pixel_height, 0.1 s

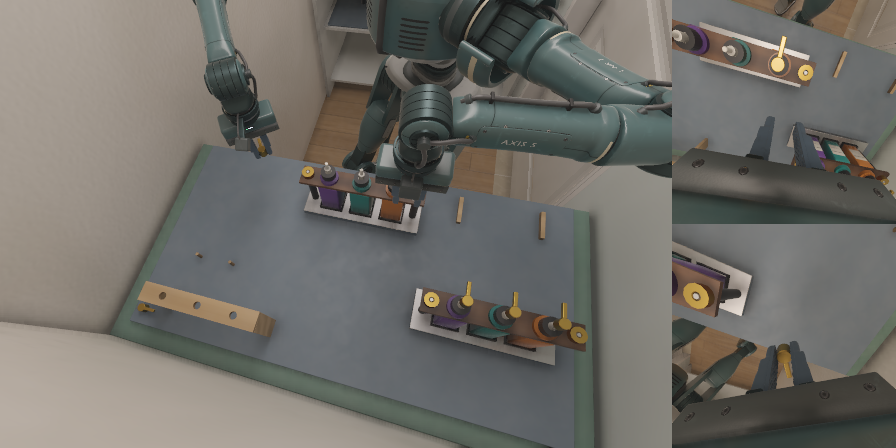R -229 622 462, 0 100 0, -94 0 -34, 18. L 79 538 279, 0 100 0, 97 0 -23, 27. Base. Camera 783, -8 91 40, 100 9 0

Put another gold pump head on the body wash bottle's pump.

R277148190500518500492 L406197245500500500500 B500500500
